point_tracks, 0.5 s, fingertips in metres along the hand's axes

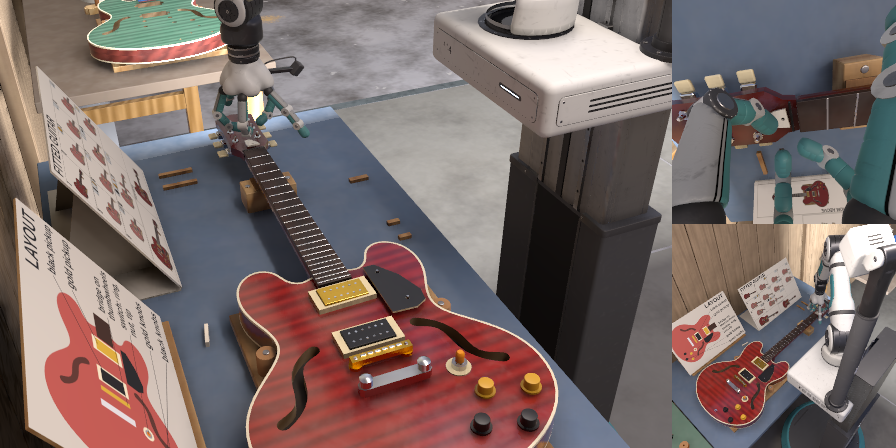R -167 -188 1516, 3 82 57, -67 44 -60, 29, tips 0 -23 132, 112 -37 130, 12 18 132, -14 18 133, -111 -36 130. Base. Camera 802, -3 -83 -56
0: (244.8, 71.7, 1.448)
1: (259.8, 123.7, 1.531)
2: (241.5, 132.8, 1.502)
3 thumb: (0.000, -0.023, 0.132)
4 index: (0.112, -0.037, 0.130)
5 middle: (0.012, 0.018, 0.132)
6 ring: (-0.014, 0.018, 0.133)
7 little: (-0.111, -0.036, 0.130)
base: (0.000, 0.000, 0.000)

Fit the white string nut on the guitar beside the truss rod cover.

0: (243.6, 65.0, 1.441)
1: (259.3, 117.5, 1.524)
2: (240.1, 126.9, 1.493)
3 thumb: (0.000, -0.025, 0.134)
4 index: (0.113, -0.037, 0.130)
5 middle: (0.014, 0.020, 0.134)
6 ring: (-0.015, 0.020, 0.134)
7 little: (-0.112, -0.037, 0.130)
